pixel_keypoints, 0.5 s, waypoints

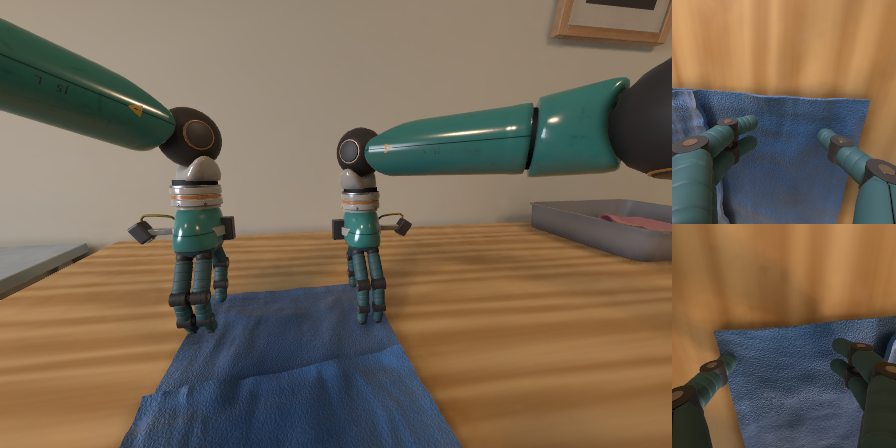R 42 121 408, 2 98 20, 15 20 -97, 96, tips 0 -57 146, 12 56 147, -12 56 147. L -182 121 345, 1 98 19, -14 -19 97, 60, tips 0 43 145, 12 -34 147, -12 -35 147. Base. Head -9 17. Camera 262, 0 -95 -30

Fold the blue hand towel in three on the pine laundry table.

R523502500516581505533633493t500499499i500500500m500500500 L349514343369636324351674380t500483500i500510500m500511500 B500500500 E500500
